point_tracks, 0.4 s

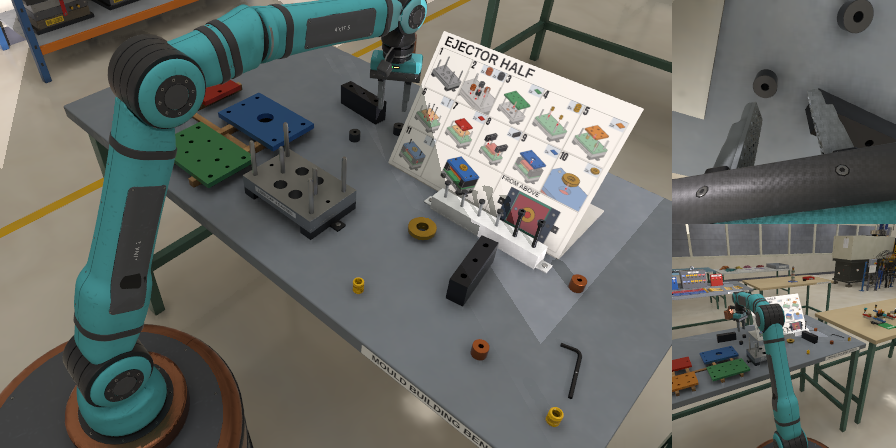R 132 -279 1335, -1 73 69, -98 -13 12, 43. Base. Camera 793, 1 -72 -69
0: (396.3, 55.4, 1.252)
1: (405.4, 104.6, 1.331)
2: (378.4, 101.7, 1.339)
base: (0.000, 0.000, 0.000)

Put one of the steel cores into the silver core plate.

0: (402.9, 71.0, 1.269)
1: (412.1, 118.4, 1.348)
2: (385.3, 115.9, 1.356)
